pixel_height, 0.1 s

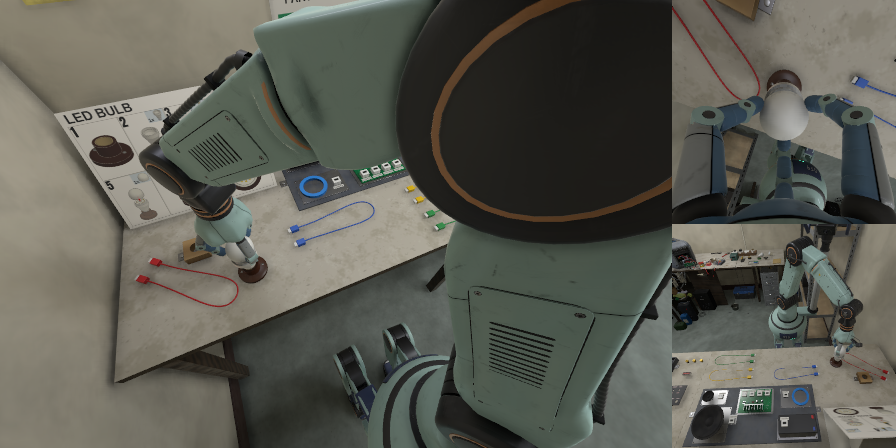R -205 464 258, -7 100 6, 95 5 30, 52, tips 0 -34 146, 30 17 146, -29 17 146. Base. Head -23 56. Camera 587, 0 83 56, 100 0 0

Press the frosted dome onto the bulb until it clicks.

R239247118500500501485t500509498i489494497m511494496 E500500
